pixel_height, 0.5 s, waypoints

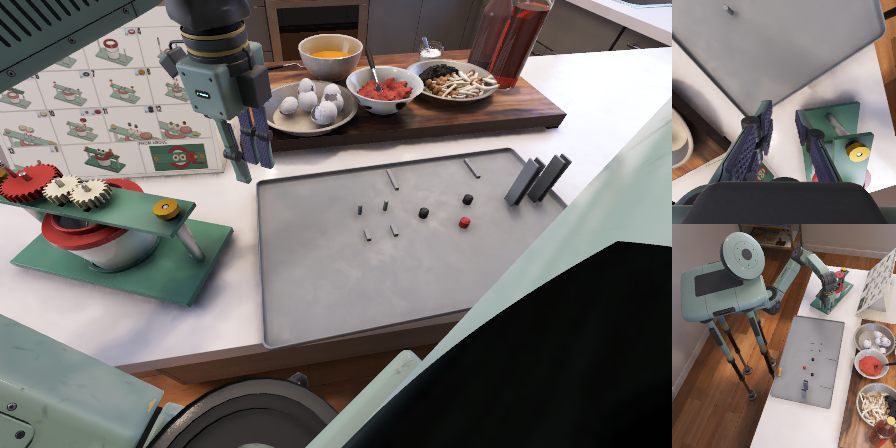R -124 272 340, 0 100 0, -39 0 -92, 30. Base. Head -40 50. Camera 423, 0 77 64, 100 0 0

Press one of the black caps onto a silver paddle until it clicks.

R377182094500511499500 B500500500
